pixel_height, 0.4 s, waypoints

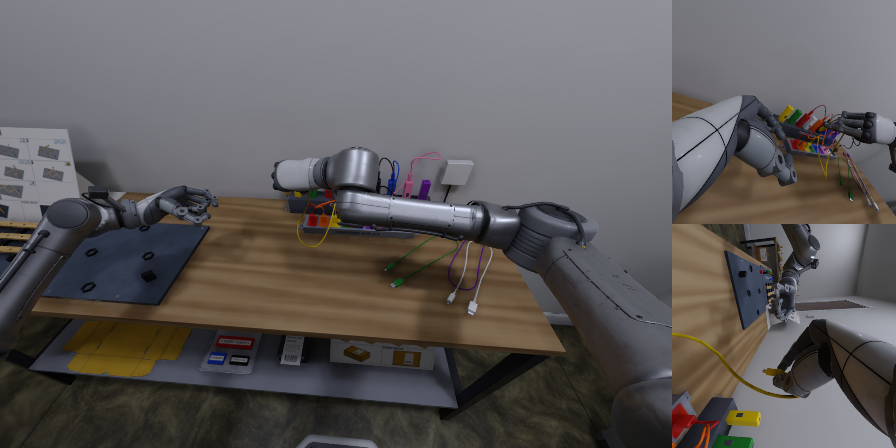R -122 349 525, -28 61 74, -96 -22 -18, 0, tips 17 38 134, 17 60 136, 7 49 68, -11 47 60. L -299 379 460, 94 34 -7, -7 -1 -100, 14, tips 16 -29 122, 18 -73 124, 6 -46 80, -11 -44 71. Base. Head 4 42. Camera 555, 0 67 74, 100 0 0

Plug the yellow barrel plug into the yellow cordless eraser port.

R291165204493500482500t502522491i504477490m500500500r500499500 L174207180500500500501t500500500i500500500m500500500r500500500 B500500500 E500500
